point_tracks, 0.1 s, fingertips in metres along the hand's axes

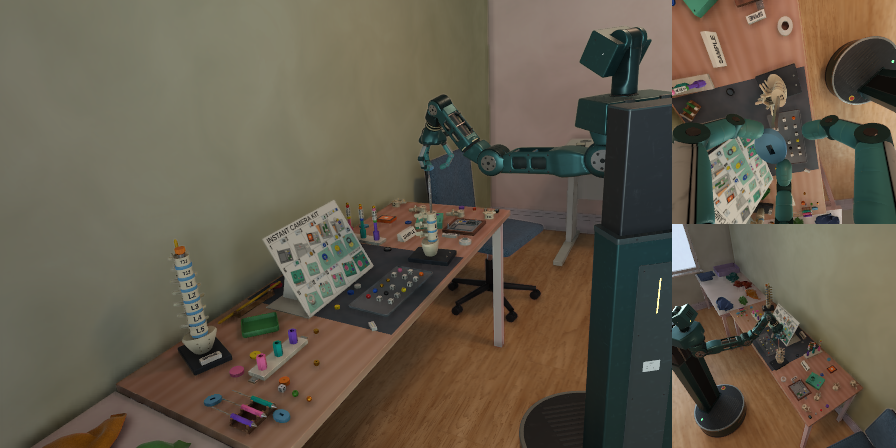R 359 -204 1875, 8 95 31, 22 28 -93, 49, tips 0 -34 139, 27 16 140, -29 17 138. Base. Camera 841, -12 -94 -33
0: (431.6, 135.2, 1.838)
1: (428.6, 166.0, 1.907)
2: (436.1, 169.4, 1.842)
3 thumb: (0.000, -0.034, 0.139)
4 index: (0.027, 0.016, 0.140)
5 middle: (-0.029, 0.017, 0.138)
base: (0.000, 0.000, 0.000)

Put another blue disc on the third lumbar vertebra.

0: (431.4, 136.5, 1.840)
1: (429.5, 167.8, 1.901)
2: (435.2, 170.4, 1.851)
3 thumb: (0.000, -0.030, 0.137)
5 middle: (-0.023, 0.013, 0.135)
